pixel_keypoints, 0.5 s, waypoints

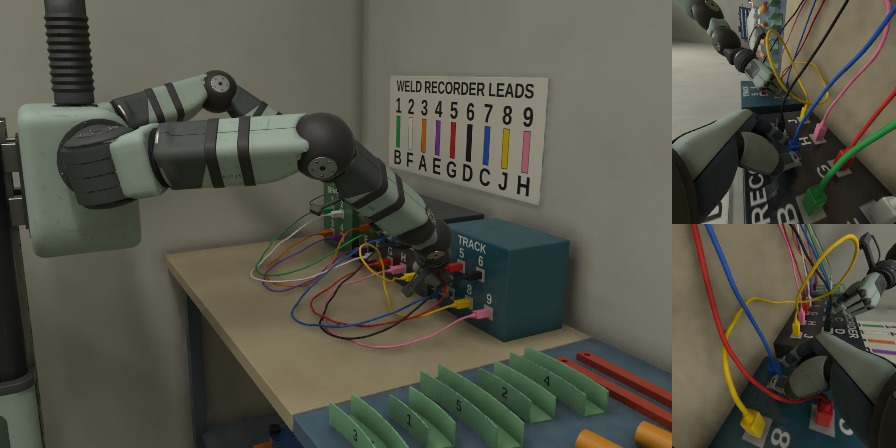R 205 132 1210, 53 72 45, -39 -26 88, 2, tips 13 29 104, 14 49 105, 6 38 53, -8 36 47. L 114 28 1369, 54 74 40, -44 -16 88, 2, tips 15 -28 104, 14 -48 106, 6 -38 53, -8 -36 47. Base. Camera 466, 0 -97 -24

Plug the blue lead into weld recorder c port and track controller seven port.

R582534501613601503609596499t505537477i508463475m500500499r500500499 L526454507552514505556516509t505463477i508537473m500500499r500499499 B500500500
